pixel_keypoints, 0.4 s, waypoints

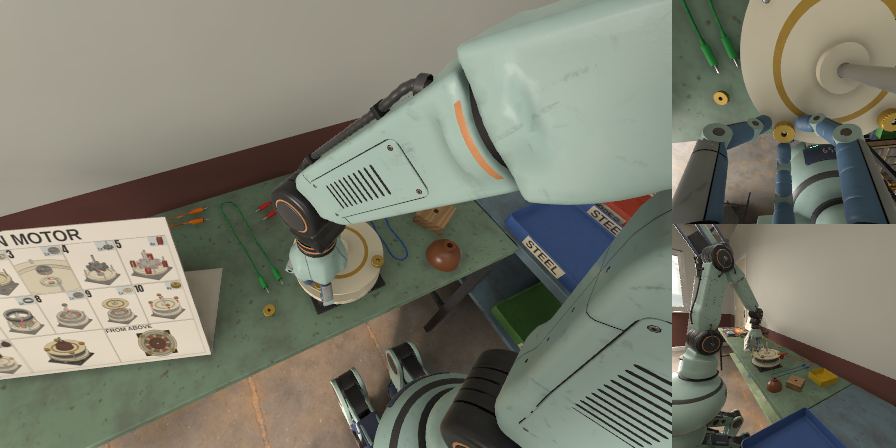R -29 112 551, 0 58 82, 98 18 -13, 33, tips 0 -25 146, 21 12 146, -21 12 147. Base. Head -25 55. Camera 623, 0 -57 -82

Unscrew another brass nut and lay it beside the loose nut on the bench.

R481540501471582500497590501t500500500i499500500m500500500 B500500500 E499500
